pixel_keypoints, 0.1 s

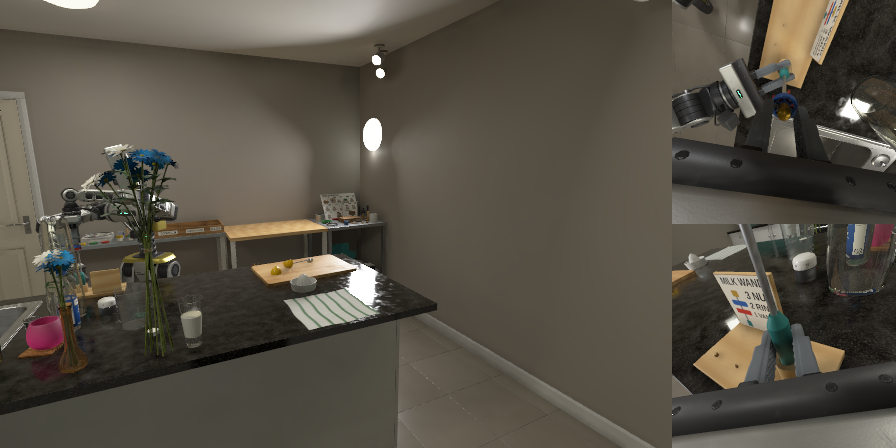R -1156 256 1636, 86 31 -41, -48 17 -86, 19. L -1163 77 1605, 1 98 18, 49 16 -86, 24. Base. Camera 608, -1 -98 -18

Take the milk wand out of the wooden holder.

R234567500251581495245583505 L238485500241524507242524494 B500500500
